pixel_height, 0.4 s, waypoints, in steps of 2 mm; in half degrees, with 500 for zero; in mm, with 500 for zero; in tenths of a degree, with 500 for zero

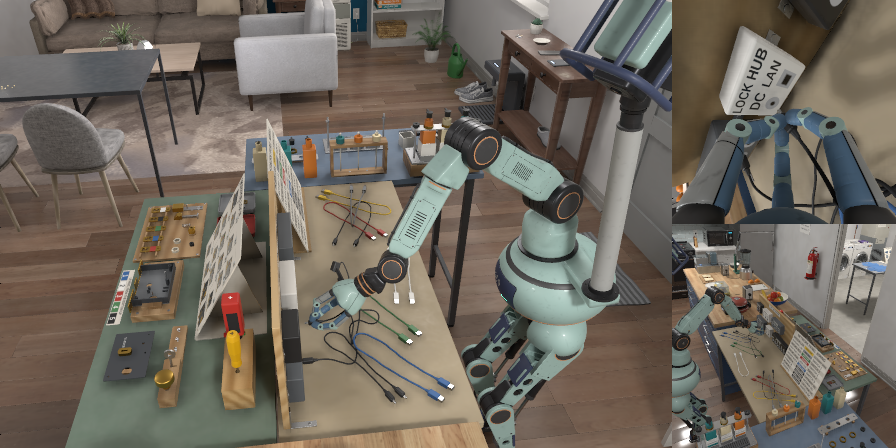R -73 1026 1057, -79 61 -10, 61 79 7, 4, tips 0 -5 144, 11 4 146, -12 4 146. Base. Camera 1965, -1 57 82, 100 2 0

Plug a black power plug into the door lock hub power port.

R309318470500498501496t500510494i480492489m520492489 B500500500
